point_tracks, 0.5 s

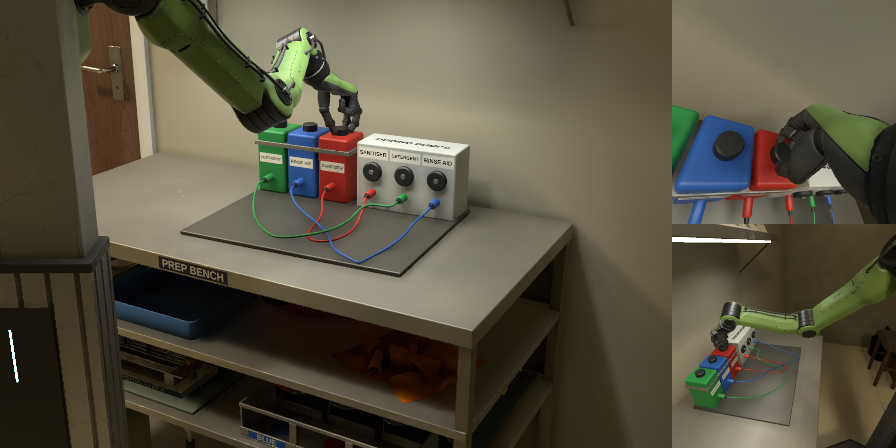R 7 -216 1955, 9 94 32, 78 -27 56, 25, tips 13 32 123, 26 71 126, 4 71 127, -11 43 56. Base. Camera 654, 0 -94 -35
0: (333.4, 73.7, 1.916)
1: (330.4, 129.0, 1.942)
2: (345.9, 124.9, 1.967)
3: (0.013, 0.032, 0.123)
4: (0.026, 0.071, 0.126)
5: (0.004, 0.071, 0.127)
6: (-0.011, 0.043, 0.056)
base: (0.000, 0.000, 0.000)

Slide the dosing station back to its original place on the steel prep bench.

0: (335.0, 63.3, 1.911)
1: (327.8, 119.7, 1.931)
2: (350.6, 114.4, 1.967)
3: (0.014, 0.016, 0.123)
4: (0.024, 0.082, 0.125)
5: (0.005, 0.081, 0.126)
6: (-0.011, 0.041, 0.060)
